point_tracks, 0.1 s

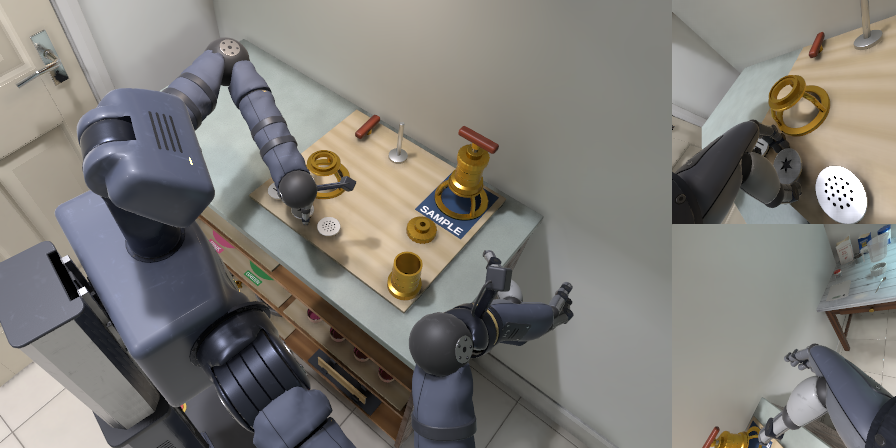R 274 73 783, 27 -52 81, 91 42 -3, 96, tips 15 -12 123, 21 106 124, 4 106 125, -13 107 122, -28 104 102. L -76 -36 1259, 0 59 81, 18 80 -58, 53, tips 15 -13 124, 24 -81 125, 6 -81 125, -10 -40 66, -21 -39 60. Base. Camera 1030, 0 -59 -81
0: (527.3, 330.0, 0.686)
1: (489.0, 256.5, 0.785)
2: (563.1, 290.8, 0.781)
3: (0.015, -0.012, 0.123)
4: (0.021, 0.106, 0.124)
5: (0.004, 0.106, 0.125)
6: (-0.013, 0.107, 0.122)
7: (-0.028, 0.104, 0.102)
10: (299.4, 172.9, 1.162)
11: (304.6, 219.9, 1.238)
12: (300.0, 195.1, 1.280)
13: (0.015, -0.013, 0.124)
14: (0.024, -0.081, 0.125)
15: (0.006, -0.081, 0.125)
16: (-0.010, -0.040, 0.066)
17: (-0.021, -0.039, 0.060)
base: (0.000, 0.000, 0.000)

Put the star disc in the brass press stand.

10: (299.5, 172.8, 1.162)
11: (304.3, 218.4, 1.240)
12: (300.3, 196.5, 1.278)
13: (0.015, -0.017, 0.124)
14: (0.024, -0.076, 0.125)
15: (0.006, -0.076, 0.125)
16: (-0.010, -0.040, 0.067)
